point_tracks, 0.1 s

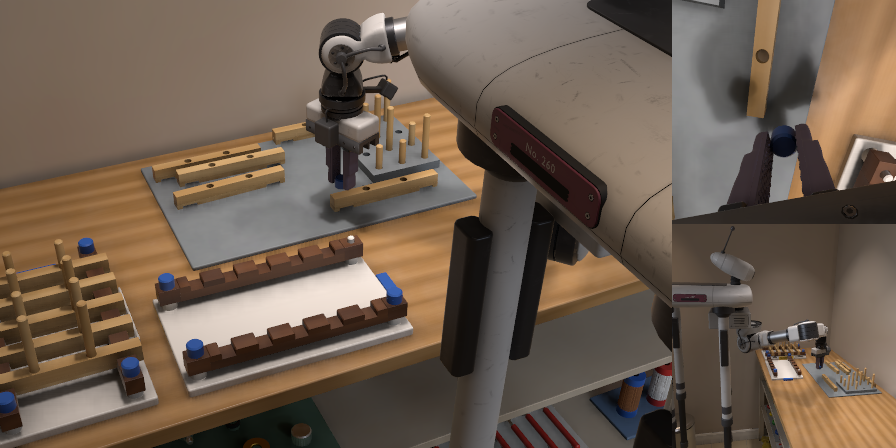R 9 -73 1460, 0 82 57, 73 39 -56, 21. Base. Camera 855, 0 -82 -57
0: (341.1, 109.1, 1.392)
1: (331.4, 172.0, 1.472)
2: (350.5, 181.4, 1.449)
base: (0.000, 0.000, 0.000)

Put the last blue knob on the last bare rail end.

0: (345.5, 123.4, 1.340)
1: (340.4, 190.6, 1.414)
2: (350.7, 195.2, 1.403)
